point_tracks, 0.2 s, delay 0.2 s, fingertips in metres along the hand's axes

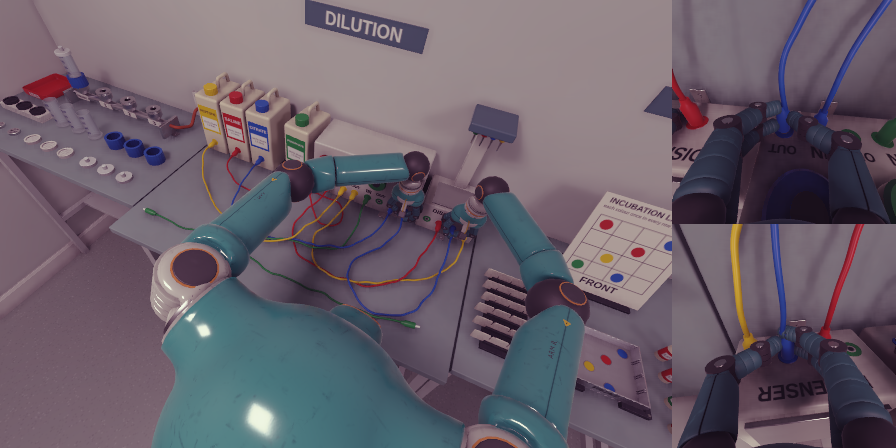R 351 27 977, -8 44 89, -91 -40 12, 1, tips 0 -9 141, 12 2 145, -12 16 147. L 207 -29 1002, 6 48 87, -92 -31 24, 4, tips 0 11 143, 12 -8 146, -12 -12 146. Base. Camera 784, 8 -64 -76
0: (469.5, 213.2, 0.870)
1: (455.0, 233.4, 0.976)
2: (448.4, 230.6, 0.978)
3 thumb: (0.000, -0.009, 0.141)
4 index: (0.012, 0.002, 0.145)
5 middle: (-0.012, 0.016, 0.147)
10: (407.4, 191.6, 0.897)
11: (398.5, 212.4, 1.005)
12: (406.0, 214.8, 0.999)
13 thumb: (0.000, 0.011, 0.143)
14 index: (0.012, -0.008, 0.146)
15 middle: (-0.012, -0.012, 0.146)
base: (0.000, 0.000, 0.000)

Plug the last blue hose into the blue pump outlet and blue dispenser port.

0: (470.9, 210.2, 0.877)
1: (456.4, 229.8, 0.984)
2: (450.1, 227.2, 0.986)
3 thumb: (0.000, 0.025, 0.115)
4 index: (0.012, -0.032, 0.121)
5 middle: (-0.012, -0.022, 0.125)
10: (407.3, 188.5, 0.911)
11: (399.3, 209.0, 1.019)
12: (405.5, 210.9, 1.015)
14 index: (0.012, -0.004, 0.144)
15 middle: (-0.012, -0.010, 0.145)
